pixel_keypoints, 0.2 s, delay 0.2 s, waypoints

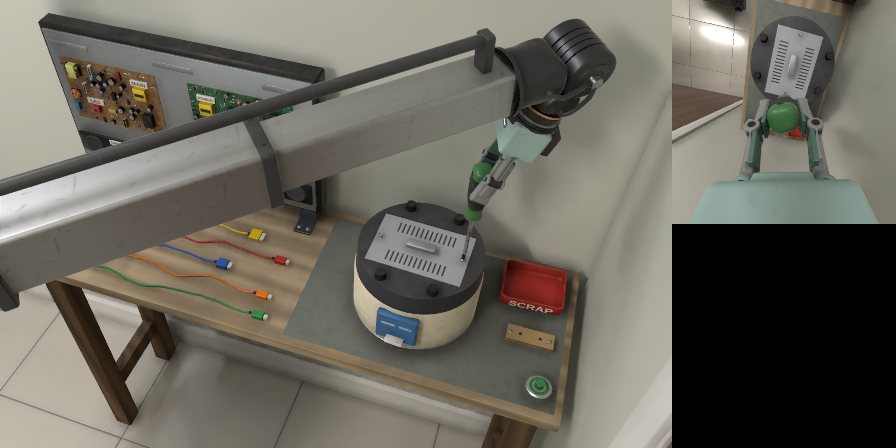R 210 -58 967, -34 62 71, 10 -73 68, 32. Base. Camera 986, 0 -68 -73

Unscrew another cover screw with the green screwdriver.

R688349497643444510644430487 B500500500
